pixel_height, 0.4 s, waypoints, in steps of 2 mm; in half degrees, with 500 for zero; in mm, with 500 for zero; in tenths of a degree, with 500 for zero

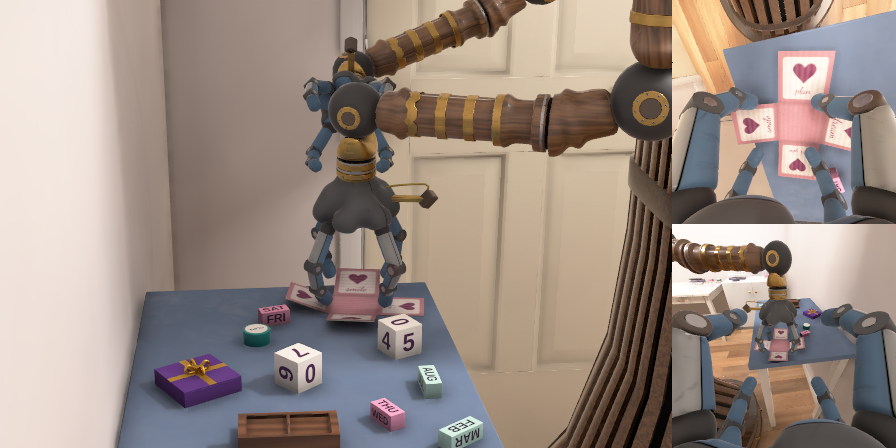R 22 442 1832, -4 21 -98, -70 69 18, 140, tips 0 -80 179, 80 0 179, 0 80 179, -80 0 179. L 32 621 1598, 1 99 12, 65 8 -75, 107, tips 0 64 179, 63 1 179, -1 -63 179, -62 0 179. Base. Camera 1472, 0 31 95, 100 0 0

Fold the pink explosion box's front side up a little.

R348134515500500500499t500500500i500500500m500501500r499500500 L362273435491500508504t500502500i503499500m501498500r497500500 B500500500
